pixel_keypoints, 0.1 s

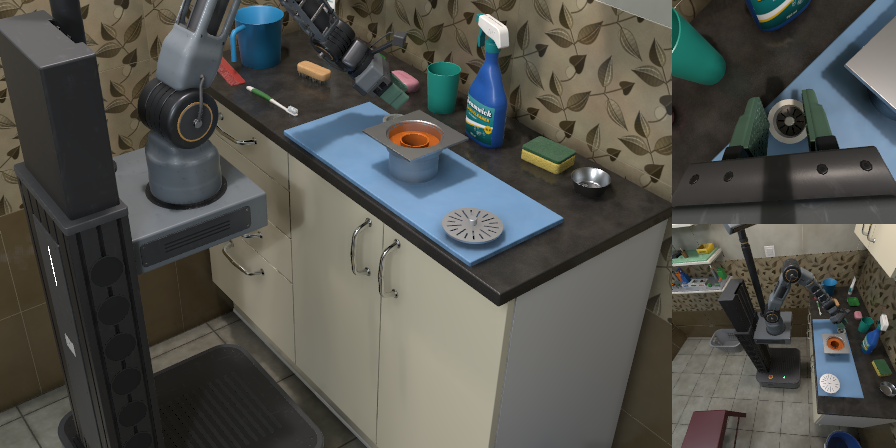R 133 -275 1932, 74 56 37, -1 56 -83, 36. Base. Camera 965, 0 -83 -56

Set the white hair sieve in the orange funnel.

R520257501560304498562316505 B500500500
